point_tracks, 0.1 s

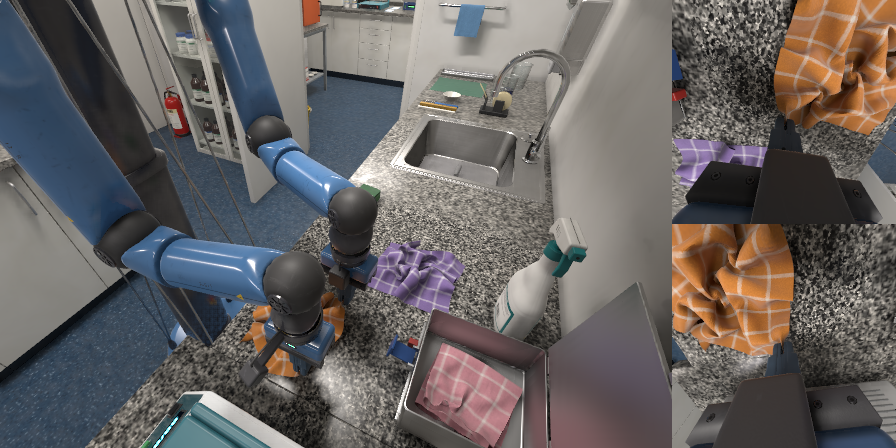R -56 237 527, -3 74 67, 91 30 -30, 3. L 21 145 631, -3 74 67, -86 -36 36, 2. Base. Camera 580, 1 -75 -66
0: (298.3, 325.2, 0.447)
1: (296.2, 359.1, 0.530)
2: (307.8, 364.9, 0.524)
10: (348.5, 254.5, 0.550)
11: (340.5, 291.4, 0.635)
12: (350.1, 296.3, 0.627)
base: (0.000, 0.000, 0.000)

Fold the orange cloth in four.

0: (299.1, 299.5, 0.429)
1: (300.5, 340.4, 0.512)
2: (313.1, 346.1, 0.503)
10: (354.3, 225.0, 0.547)
11: (349.1, 268.0, 0.629)
12: (358.0, 271.5, 0.621)
